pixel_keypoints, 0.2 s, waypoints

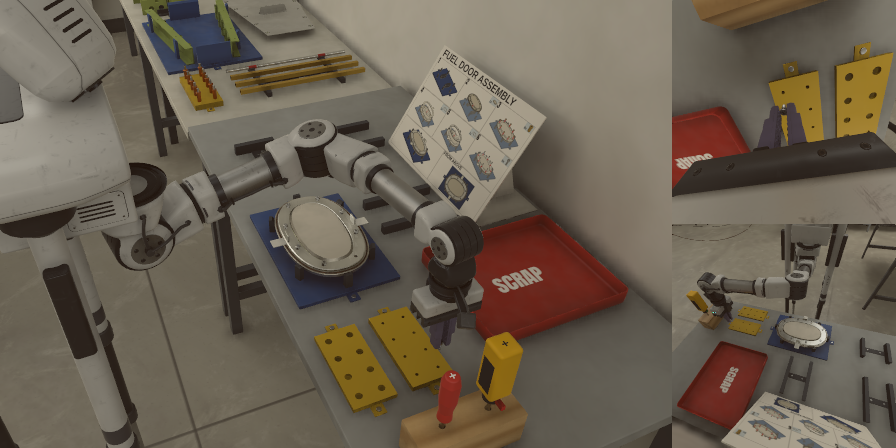R 184 202 1129, -1 79 62, -92 24 -32, 10. Base. Camera 1788, 1 -79 -62

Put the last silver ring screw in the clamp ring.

R599562513597634512586639513 B500500500
